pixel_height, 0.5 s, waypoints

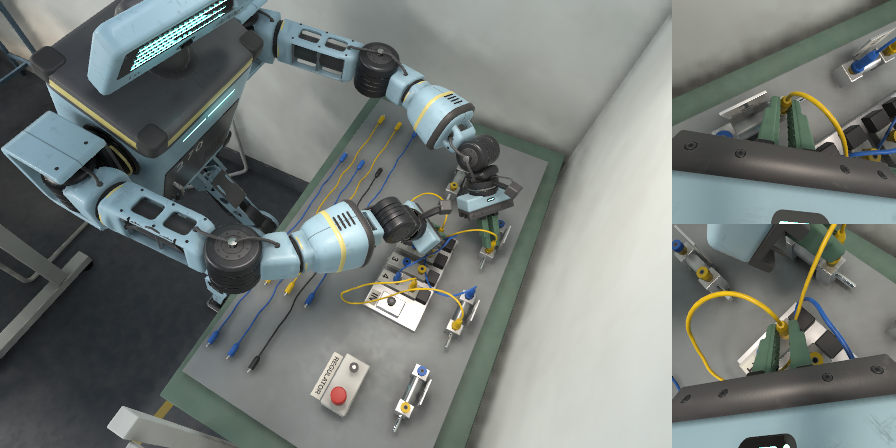R 226 862 495, 61 74 29, 43 -1 -90, 13. L 344 861 471, 23 74 -64, -94 -1 -35, 11. Base. Camera 939, -1 86 52, 100 1 0

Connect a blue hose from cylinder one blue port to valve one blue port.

R436230087500500499511 L490236087499500500512 B500500500
